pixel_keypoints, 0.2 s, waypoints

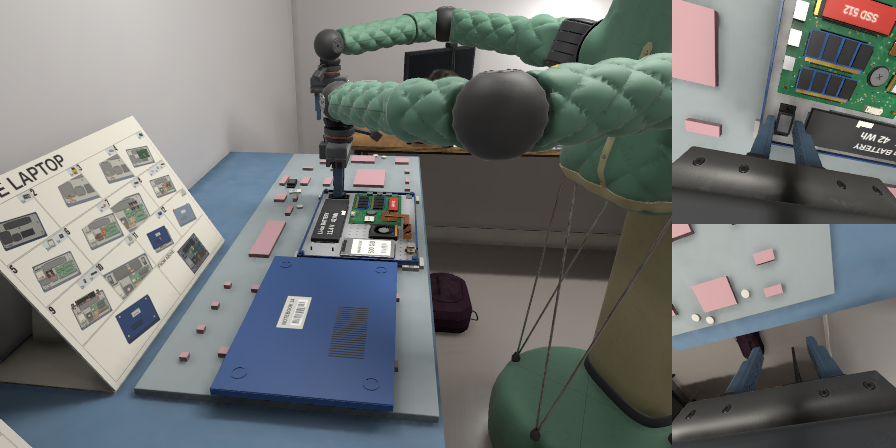R -18 -337 1472, 2 90 44, -99 -5 14, 60. L 7 -85 1137, -1 90 44, -13 44 -89, 26. Base. Camera 467, -1 -90 -44

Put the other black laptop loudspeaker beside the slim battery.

R490283485503343482478341488 L502360486 B500500500
